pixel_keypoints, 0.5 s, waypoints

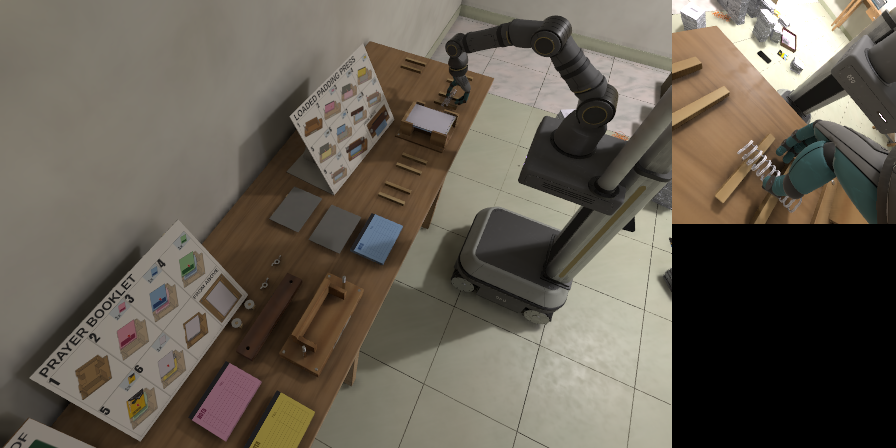R 446 -482 1627, -32 39 87, 82 57 5, 30, tips 13 18 105, 18 60 106, 3 60 105. Base. Camera 1097, 0 -57 -82

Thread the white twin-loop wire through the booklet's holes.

R631279505606303504619318505t500500500i500500500m500500500
